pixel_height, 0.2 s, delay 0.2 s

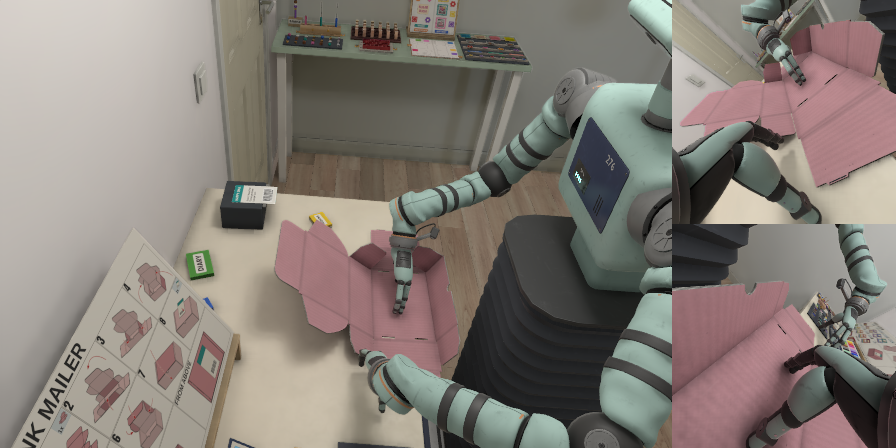R 202 895 817, -8 100 -3, -7 -3 -100, 81, tips 13 -11 103, 17 89 104, 4 89 105. L 127 874 562, -3 100 6, 27 7 -96, 81, tips 13 11 103, 18 -89 104, 3 -90 106. Base. Camera 907, 4 64 77, 100 -6 0

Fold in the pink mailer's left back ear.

R397295005501500500500t500501500i500500500m500500501 L358369020500496495500t500500500i500500500m500500500 B500500500
